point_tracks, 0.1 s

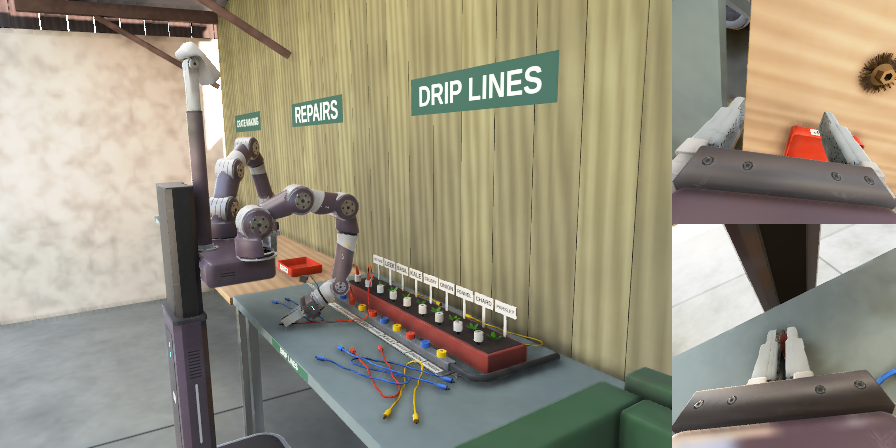R -171 335 1734, -83 56 1, -10 -16 98, 11. L -303 106 2281, 3 99 17, -46 -13 88, 94. Base. Camera 636, -4 -98 -17
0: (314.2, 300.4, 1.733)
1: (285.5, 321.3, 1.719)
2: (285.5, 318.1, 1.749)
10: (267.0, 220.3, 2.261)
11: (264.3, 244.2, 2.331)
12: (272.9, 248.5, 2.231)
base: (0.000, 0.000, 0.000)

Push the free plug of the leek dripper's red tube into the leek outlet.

0: (312.6, 296.5, 1.733)
1: (285.5, 319.0, 1.722)
2: (285.3, 317.1, 1.742)
10: (267.0, 220.2, 2.261)
11: (264.3, 244.1, 2.331)
12: (272.9, 248.5, 2.231)
